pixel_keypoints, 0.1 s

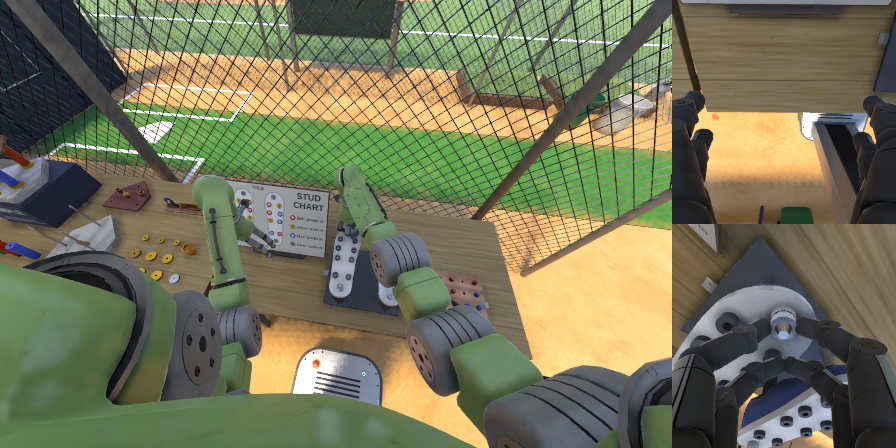R 64 29 861, 9 65 76, 76 -53 37, 17, tips 18 -16 146, 18 16 146, -18 6 142, -18 -6 142. L -281 72 721, 0 56 83, 98 15 -10, 126, tips 18 74 147, 18 -74 147, -18 -74 147, -18 74 147. Base. Camera 921, 0 -56 -83

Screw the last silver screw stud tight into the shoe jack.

R514477500512512503517509493t500521490i500469483m500481489r500520489 L398501500434537500391527500 B500500500
